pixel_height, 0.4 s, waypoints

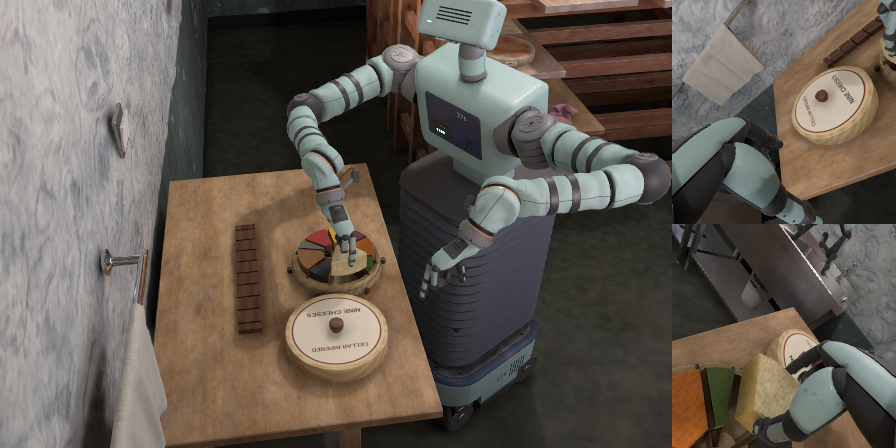R 0 978 1129, 0 100 0, 34 0 -94, 36, tips 13 8 104, 13 77 106, 5 38 53. L 187 902 936, 0 100 0, 89 0 46, 55, tips 13 6 104, 13 -85 105, 6 -37 62. Base. Camera 1098, -1 62 78, 100 2 0

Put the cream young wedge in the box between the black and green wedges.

R343254107501500499485t500512499i501490501m500500500 L442285196500500500501t500501500i500500500m500500500 B500500500
